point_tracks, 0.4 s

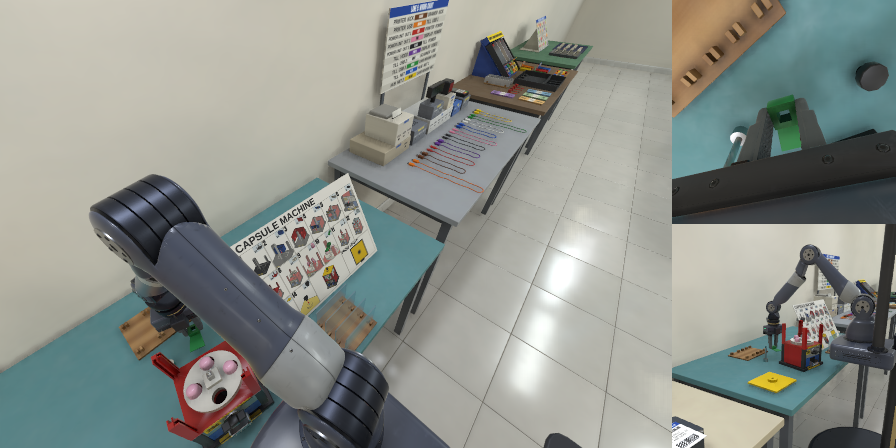R -400 290 756, 1 72 70, 88 -33 33, 27. Base. Camera 1560, 0 -72 -70
0: (173.4, 305.3, 0.673)
1: (182.5, 331.1, 0.749)
2: (200.3, 323.4, 0.764)
base: (0.000, 0.000, 0.000)

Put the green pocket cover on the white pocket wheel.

0: (160.0, 291.9, 0.599)
1: (173.2, 321.3, 0.676)
2: (189.8, 314.2, 0.689)
